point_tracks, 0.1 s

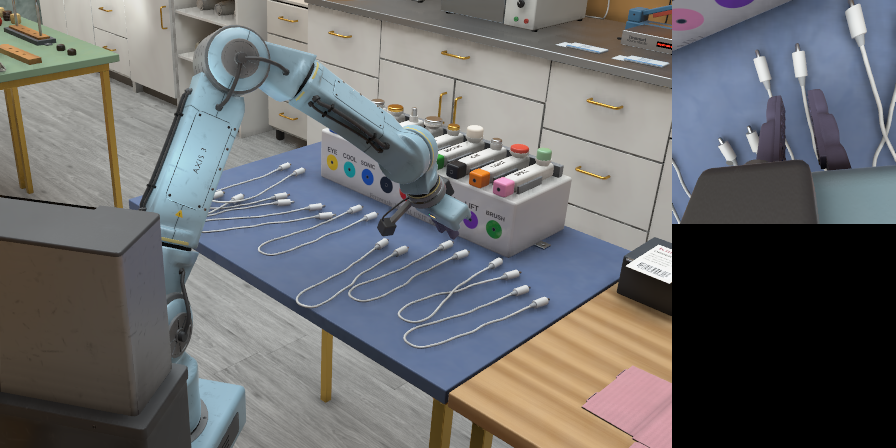R 194 5 1452, 39 62 68, 60 38 -70, 19. Camera 706, 2 -90 -44
0: (420.9, 182.2, 1.370)
1: (434.8, 221.6, 1.465)
2: (449.9, 230.0, 1.438)

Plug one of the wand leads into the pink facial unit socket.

0: (424.4, 183.7, 1.376)
1: (438.7, 222.9, 1.471)
2: (453.7, 231.2, 1.443)
